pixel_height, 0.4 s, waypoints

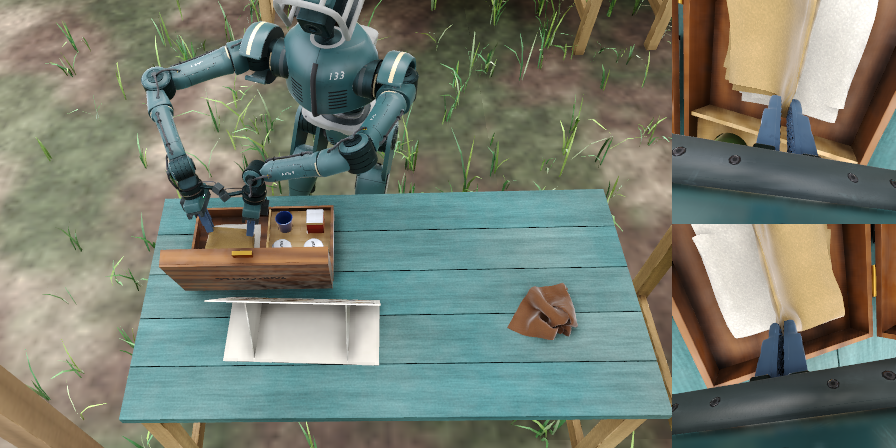R -439 1470 1043, 21 93 -31, 0 -31 -95, 3. L -318 1484 1036, -20 95 -24, 1 25 97, 8. Base. Camera 1558, -4 82 58, 100 4 0

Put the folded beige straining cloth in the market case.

R213224045504500500497 L252225044496500500497 B500500500
